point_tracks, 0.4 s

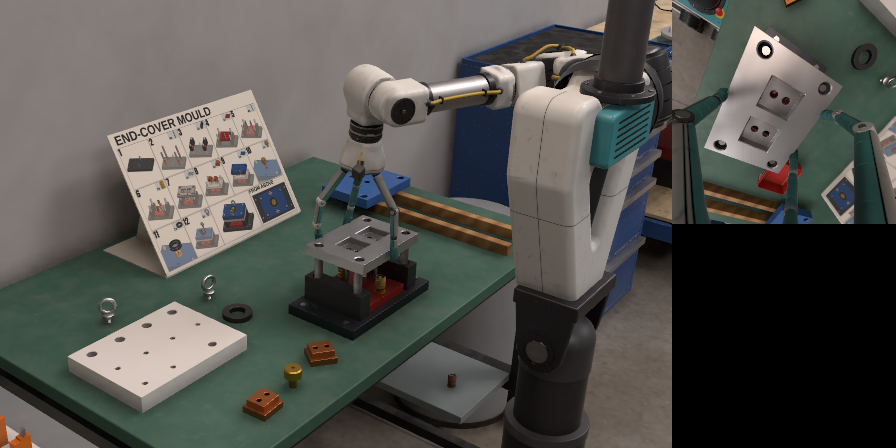R 31 25 1748, -10 88 46, -79 -35 49, 128, tips 0 -93 197, 40 44 203, -40 43 205. Base. Camera 1735, 3 -91 -42
0: (358.7, 178.4, 1.692)
1: (383.9, 250.6, 1.711)
2: (320.3, 222.1, 1.785)
3: (0.000, -0.093, 0.197)
4: (0.040, 0.044, 0.203)
5: (-0.040, 0.043, 0.205)
base: (0.000, 0.000, 0.000)

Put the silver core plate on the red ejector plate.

0: (358.2, 187.3, 1.699)
1: (380.5, 257.6, 1.722)
2: (323.3, 232.2, 1.788)
3: (0.000, -0.041, 0.203)
4: (0.022, 0.003, 0.200)
5: (-0.023, 0.007, 0.203)
